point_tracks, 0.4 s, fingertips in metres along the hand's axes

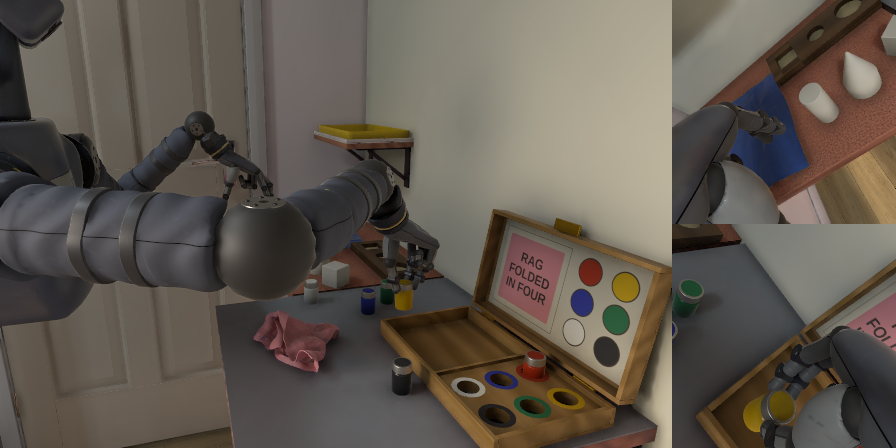R 122 105 834, 0 96 27, 76 -17 62, 22, tips 15 27 124, 24 64 125, 6 65 125, -10 42 57, -22 41 51. L -235 -60 1232, 0 96 26, -96 8 -28, 96, tips 15 12 123, 23 -106 124, 6 -106 125, -10 -40 67, -21 -39 60. Base. Camera 1216, 0 -96 -26
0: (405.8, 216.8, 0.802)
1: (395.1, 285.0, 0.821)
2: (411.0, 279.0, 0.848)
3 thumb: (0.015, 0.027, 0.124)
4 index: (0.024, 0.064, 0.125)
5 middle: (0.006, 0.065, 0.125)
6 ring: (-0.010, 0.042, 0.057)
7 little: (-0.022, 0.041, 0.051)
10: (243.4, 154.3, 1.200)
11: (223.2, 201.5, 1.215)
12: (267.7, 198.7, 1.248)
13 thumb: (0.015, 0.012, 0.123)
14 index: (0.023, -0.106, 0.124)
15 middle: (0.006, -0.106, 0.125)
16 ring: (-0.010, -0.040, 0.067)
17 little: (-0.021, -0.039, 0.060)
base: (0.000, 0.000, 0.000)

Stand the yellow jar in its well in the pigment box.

0: (456.9, 228.1, 0.736)
1: (445.4, 300.1, 0.762)
2: (457.9, 296.7, 0.775)
3 thumb: (0.017, 0.044, 0.119)
4 index: (0.022, 0.055, 0.123)
5 middle: (0.005, 0.056, 0.122)
6 ring: (-0.011, 0.042, 0.057)
7 little: (-0.022, 0.042, 0.051)
10: (243.4, 154.3, 1.200)
11: (223.2, 201.5, 1.215)
12: (267.8, 198.7, 1.248)
16 ring: (-0.010, -0.040, 0.066)
